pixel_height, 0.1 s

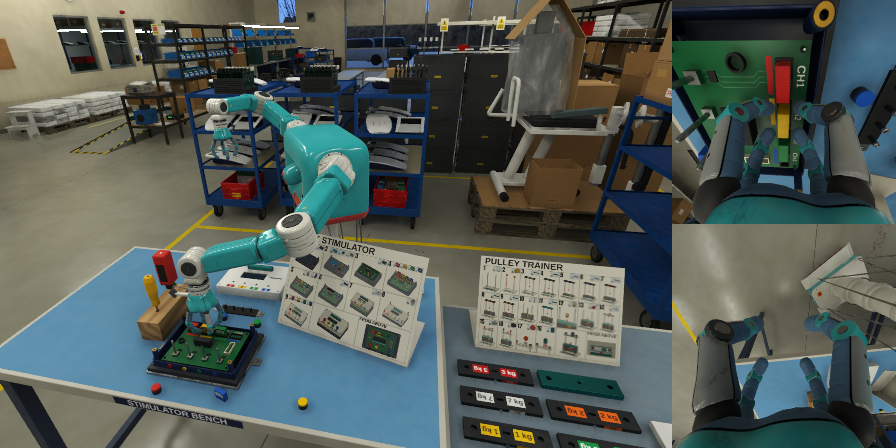R -515 477 1652, 2 100 0, 43 0 -90, 61, tips 0 -37 123, 37 0 123, 0 37 123, -37 0 123. L -392 747 822, 0 100 -6, -53 5 84, 33, tips 0 23 123, 23 0 123, 0 -23 123, -23 0 123. Base. Camera 800, -1 45 89, 100 2 0

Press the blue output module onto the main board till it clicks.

R225154323500500500499t500500500i500500501m500500500r499500500 L208319085500496500499t500500500i500500500m500500500r500500500 B500500500
